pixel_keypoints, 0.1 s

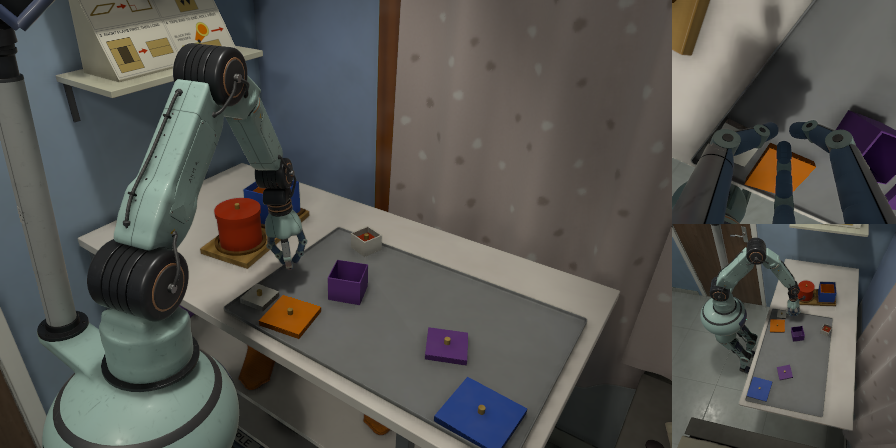R -121 95 1387, 10 85 51, 90 14 -41, 16, tips 0 -16 146, 14 8 146, -14 8 146. Base. Camera 862, -2 -86 -51

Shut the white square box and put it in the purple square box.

R428508486429567484444570484t500499500i501500500m500501500 B500500500
